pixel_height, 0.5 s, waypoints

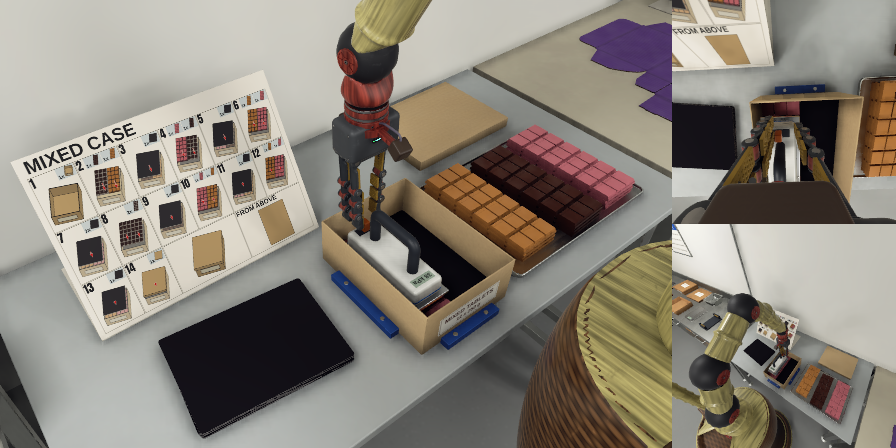R 39 656 727, 0 100 0, 80 0 60, 32. Base. Camera 778, -1 69 72, 100 1 0

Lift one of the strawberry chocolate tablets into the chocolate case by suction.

R365208127500500500500 B500500500
